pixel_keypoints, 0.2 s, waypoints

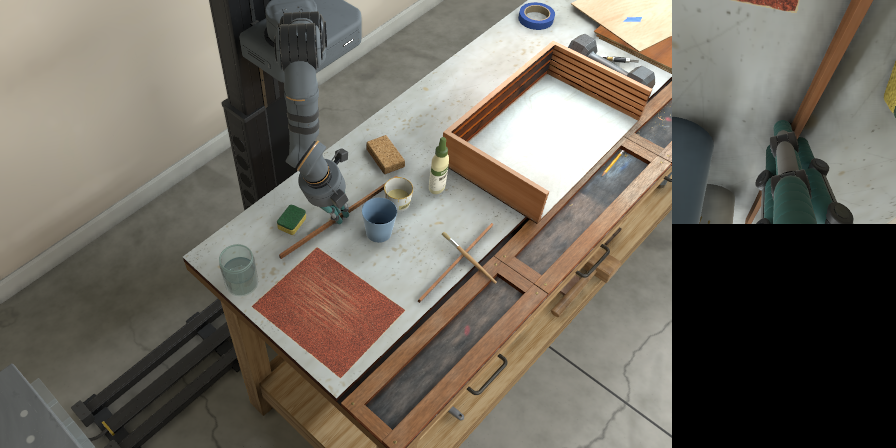R 11 -23 1799, 26 43 86, -95 29 13, 12. Base. Camera 1421, -3 -62 -79

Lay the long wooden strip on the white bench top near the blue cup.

R491451500511481499494489500 B500501500
